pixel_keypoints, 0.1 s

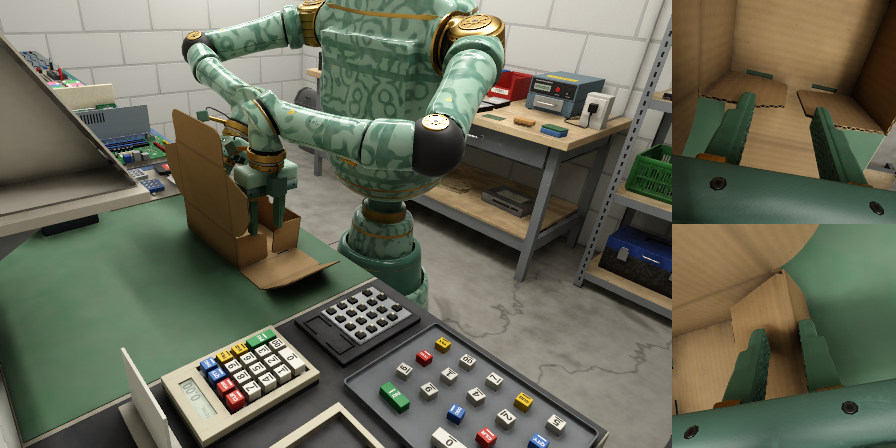R -274 -78 1012, -40 91 -9, -65 -22 73, 26. L -136 1 884, -9 88 46, 75 -25 61, 46. Base. Camera 504, 5 -88 -47

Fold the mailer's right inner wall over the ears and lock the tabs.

R399378501381453505372448500 L430419505442500504416512508
